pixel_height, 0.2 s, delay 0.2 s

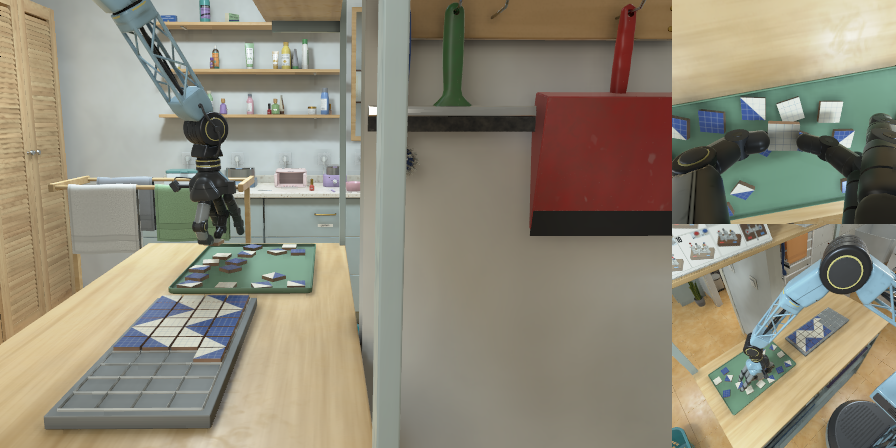R -306 293 1387, 2 100 6, 20 -6 98, 32, tips 0 -29 158, 30 114 166, 0 26 160, -30 106 170. Camera 364, 0 18 98, 100 0 0

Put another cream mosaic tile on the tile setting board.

R209246077501495500485t500503499i500501500m500496498r500500500
